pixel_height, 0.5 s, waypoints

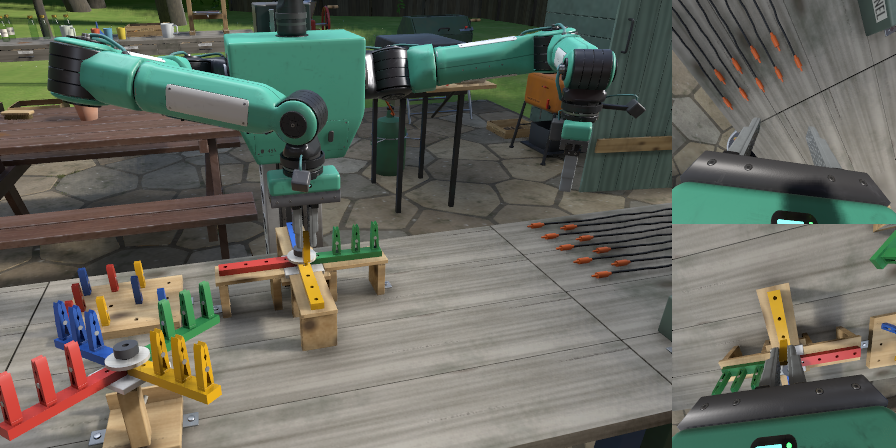R -56 402 757, 0 100 1, -98 0 -21, 11. L 452 371 942, 0 100 0, -42 0 -91, 68. Base. Camera 566, -1 44 90, 100 1 0

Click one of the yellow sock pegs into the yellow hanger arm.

R306247145498499499489 L566177194 B500500500
